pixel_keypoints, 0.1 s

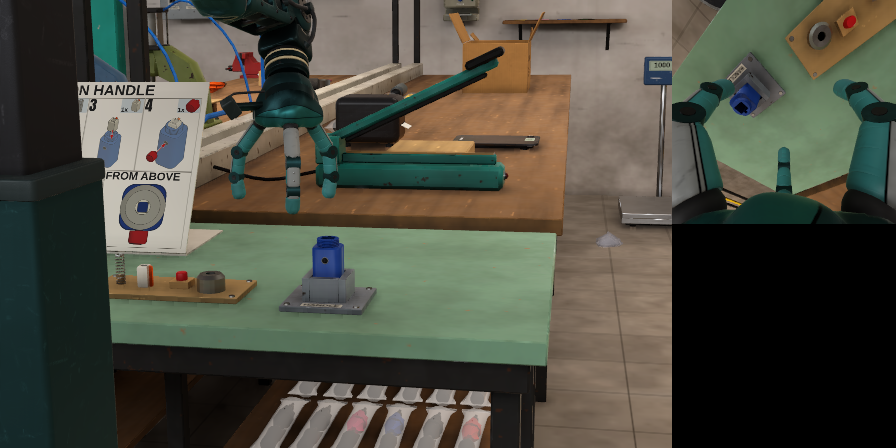R -66 -42 1472, -2 98 20, -15 -20 97, 124, tips 0 -70 153, 61 35 153, -61 35 153. Base. Camera 393, -2 -98 -20

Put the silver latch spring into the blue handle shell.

R433322506452464511412447492t500505500i491495500m509495500 B500500500
